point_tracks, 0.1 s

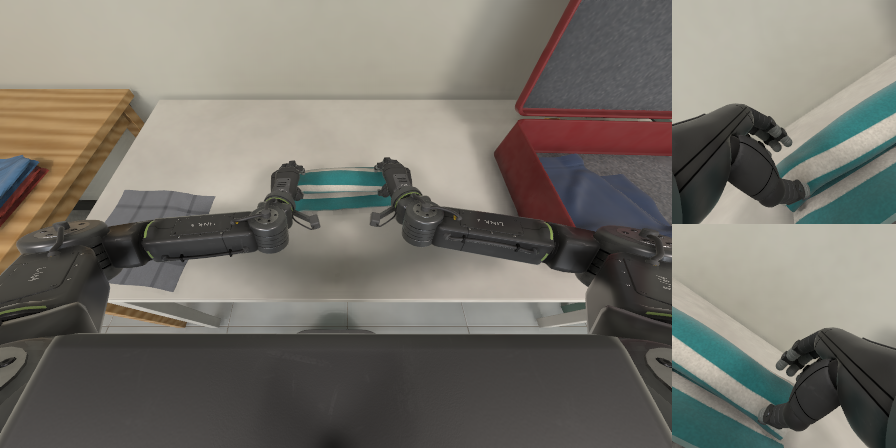R 112 -113 606, -20 -9 98, -3 -99 -10, 44, tips 12 10 105, 19 65 106, 3 68 106, -11 67 103, -24 69 93. L -90 -105 600, 14 -11 98, 4 99 10, 44, tips 13 -10 105, 19 -65 106, 3 -69 106, -12 -67 103, -25 -68 93. Base. Head 0 60. Camera 1285, 0 -50 -87
0: (400.3, 173.9, 0.489)
1: (378.5, 191.6, 0.609)
2: (378.1, 166.3, 0.603)
3: (0.012, 0.010, 0.105)
4: (0.019, 0.065, 0.106)
5: (0.003, 0.068, 0.106)
6: (-0.011, 0.067, 0.103)
7: (-0.024, 0.069, 0.093)
10: (282.6, 178.2, 0.482)
11: (300.4, 194.7, 0.604)
12: (298.9, 169.2, 0.597)
13: (0.013, -0.010, 0.105)
14: (0.019, -0.065, 0.106)
15: (0.003, -0.069, 0.106)
16: (-0.012, -0.067, 0.103)
17: (-0.025, -0.068, 0.093)
base: (0.000, 0.000, 0.000)
head: (0.002, 1.048)

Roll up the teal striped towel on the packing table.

0: (401.6, 160.2, 0.477)
1: (380.0, 190.2, 0.592)
2: (378.5, 161.8, 0.596)
3: (0.012, 0.007, 0.105)
4: (0.017, 0.072, 0.105)
5: (0.003, 0.071, 0.105)
6: (-0.011, 0.072, 0.102)
7: (-0.023, 0.073, 0.091)
10: (280.9, 164.4, 0.470)
11: (299.5, 193.2, 0.586)
12: (298.5, 164.8, 0.591)
13: (0.013, -0.007, 0.105)
14: (0.017, -0.072, 0.105)
15: (0.003, -0.072, 0.106)
16: (-0.011, -0.072, 0.102)
17: (-0.023, -0.073, 0.092)
head: (0.000, 1.048)
